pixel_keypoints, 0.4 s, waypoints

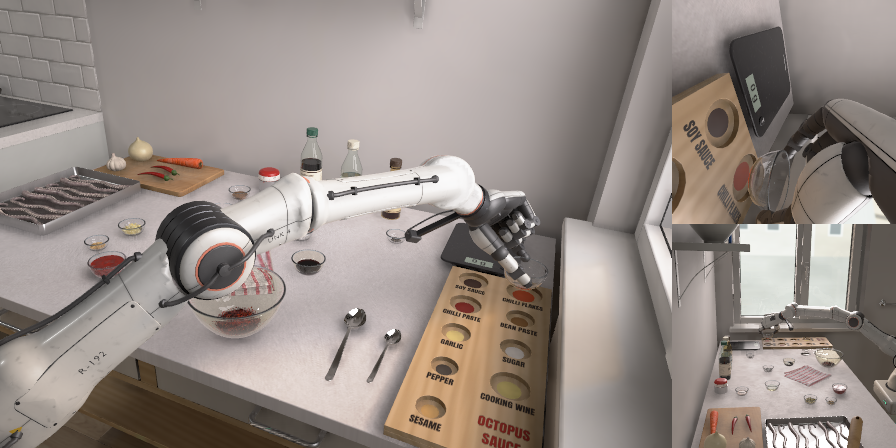R 369 81 991, 64 76 13, 31 -40 86, 51, tips 21 17 176, 22 115 178, 9 64 89, -15 61 79, -31 59 72. Base. Camera 568, 5 -90 -44

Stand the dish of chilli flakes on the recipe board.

R648493500685572507685551494t501513499i501487499m500500500r500500500l501499501
